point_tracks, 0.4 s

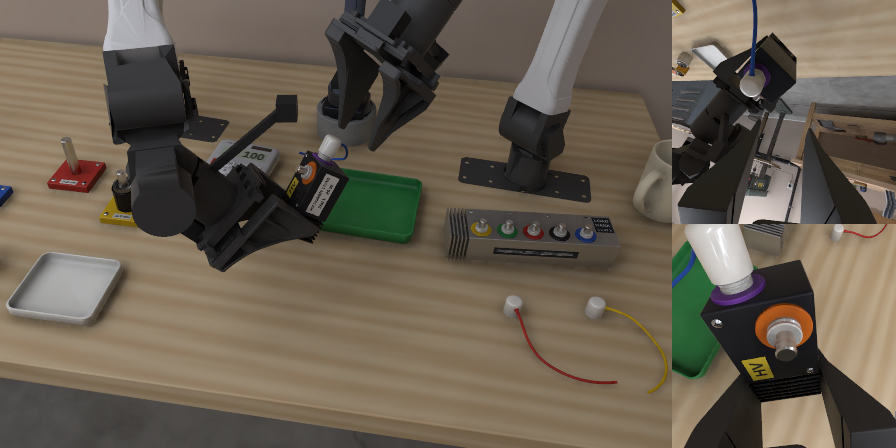R -40 -9 727, 65 50 57, 34 47 -81, 50. L 27 -101 660, -57 80 18, 71 59 -39, 42. Camera 1385, 2 -75 -67
0: (224.7, 158.4, 0.659)
1: (292.9, 202.6, 0.756)
2: (310.5, 229.7, 0.699)
10: (427.2, 32.9, 0.638)
11: (382.0, 144.7, 0.648)
12: (340.1, 114.1, 0.672)

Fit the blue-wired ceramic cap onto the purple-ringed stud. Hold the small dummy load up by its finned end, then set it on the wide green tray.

0: (250.0, 149.5, 0.673)
1: (300.3, 201.8, 0.773)
2: (331.2, 210.7, 0.729)
10: (480.0, 48.9, 0.581)
11: (428.5, 170.8, 0.590)
12: (380.9, 135.9, 0.614)
